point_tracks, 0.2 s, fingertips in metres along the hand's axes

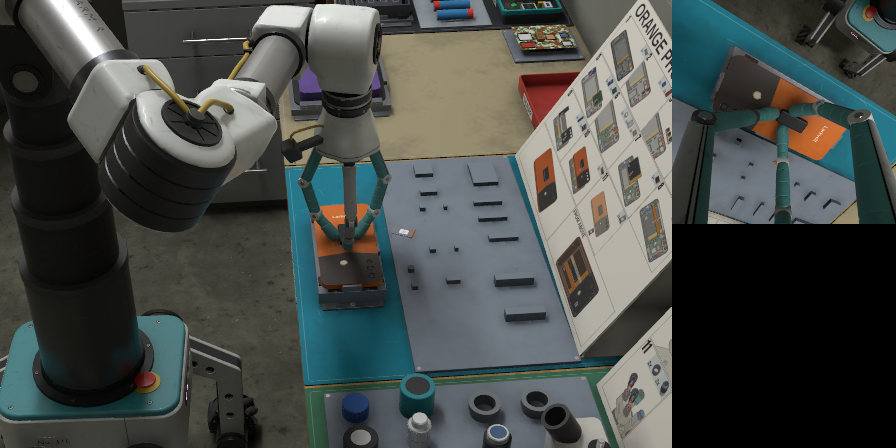R 14 16 1464, 1 78 63, -8 -63 78, 16, tips 0 -13 197, 14 6 197, -13 6 197. Base. Camera 958, 0 -78 -62
0: (345.8, 160.8, 1.388)
1: (346.9, 244.2, 1.450)
2: (344.5, 226.7, 1.478)
3 thumb: (0.000, -0.013, 0.197)
4 index: (0.014, 0.006, 0.197)
5 middle: (-0.013, 0.006, 0.197)
base: (0.000, 0.000, 0.000)

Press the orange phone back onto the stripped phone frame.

0: (345.6, 159.5, 1.386)
1: (346.7, 243.6, 1.447)
2: (344.3, 225.6, 1.476)
3 thumb: (0.000, -0.014, 0.197)
5 middle: (-0.014, 0.006, 0.198)
